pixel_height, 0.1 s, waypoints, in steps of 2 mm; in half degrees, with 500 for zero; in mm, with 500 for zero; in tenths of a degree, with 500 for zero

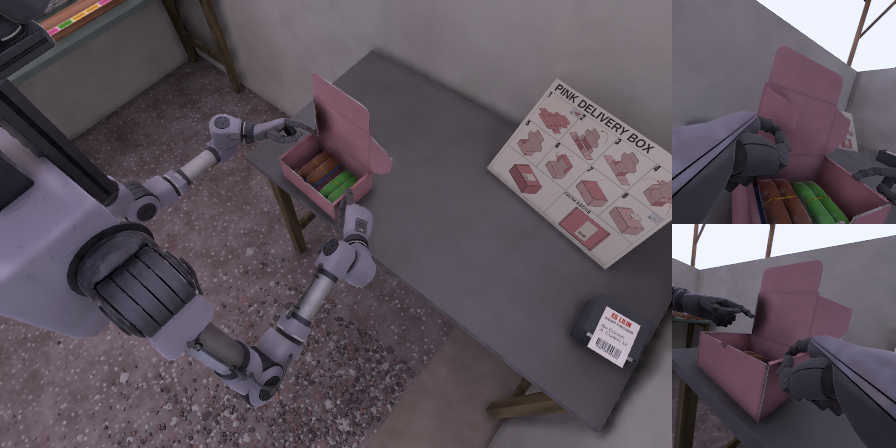R -41 953 534, -31 76 58, 36 -47 81, 0, tips 32 78 94, 27 115 118, 5 40 64, -11 37 59, -27 36 55. L -164 886 722, 72 49 -49, -67 35 -65, 0, tips 33 -78 95, 26 -107 123, 5 -40 64, -11 -37 59, -27 -36 55. Base. Camera 1810, -6 88 47, 100 6 0

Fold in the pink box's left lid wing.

R342215426496499500500t500500500i499486506m500500500r500500500l500500501 L317144458518486508500t501500500i500499500m500500500r500500500l500501501 B500500500
